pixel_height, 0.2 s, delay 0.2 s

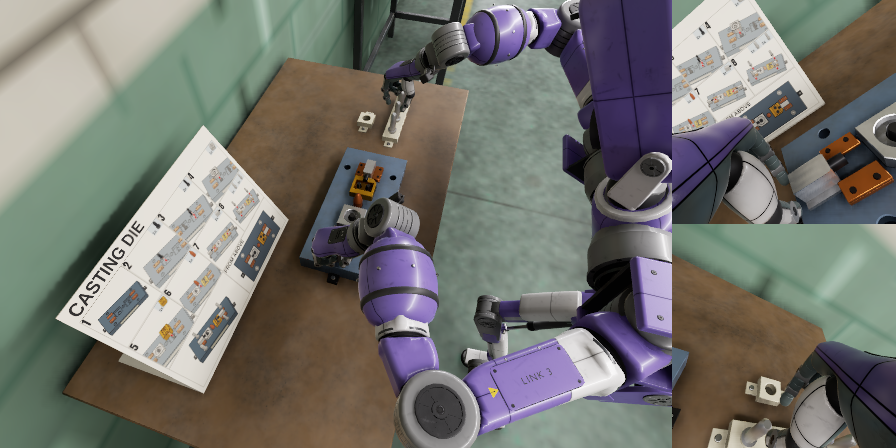R 147 678 852, 0 100 0, -78 0 63, 17, tips 15 25 124, 15 69 125, 6 44 74, -10 40 66. L -16 726 407, -1 100 -2, 96 0 -27, 10, tips 16 -29 124, 15 -64 126, 7 -44 74, -10 -40 66. Base. Camera 792, -1 82 57, 100 2 0

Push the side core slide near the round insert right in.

R395103114500500500501t500500500i501500500m500500500r500500499 L335256065500500500490t499493500i501509500m500500500r500500500 B500500500
